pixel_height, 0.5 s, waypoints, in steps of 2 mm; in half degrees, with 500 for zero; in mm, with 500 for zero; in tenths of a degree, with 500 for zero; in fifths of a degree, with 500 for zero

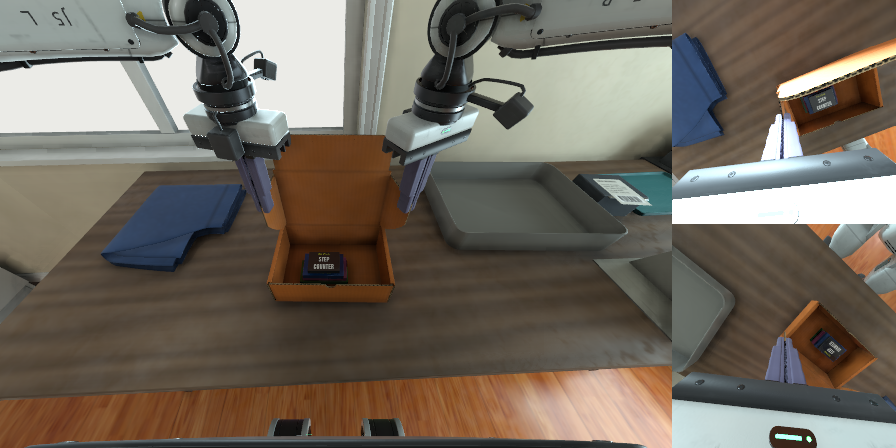R 133 283 317, 0 100 3, -86 2 -52, 2. L -134 281 313, 0 100 4, 97 1 -25, 2. Base. Head 0 47. Camera 1278, 0 73 68, 100 0 0

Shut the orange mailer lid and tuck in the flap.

R405203498500500500498 L264203499500500500516 B500500500 E499499
